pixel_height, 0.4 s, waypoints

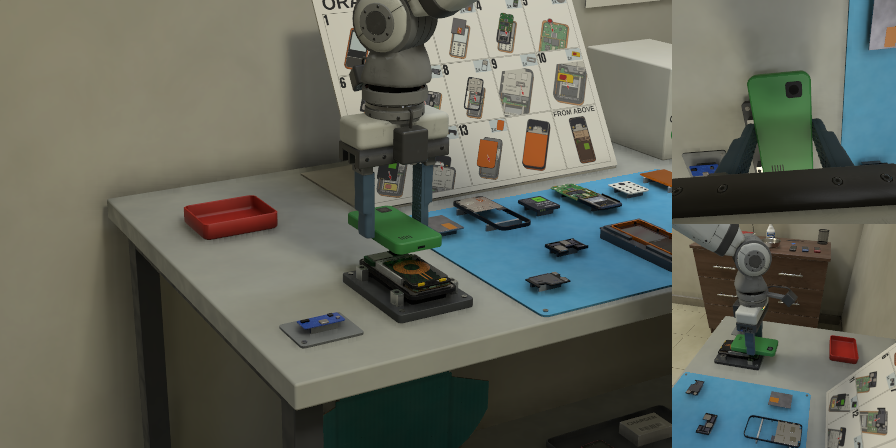R 60 422 1159, 0 100 0, 89 0 46, 57. Camera 490, 0 34 94, 100 1 0

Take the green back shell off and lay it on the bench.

R371210050500500500490
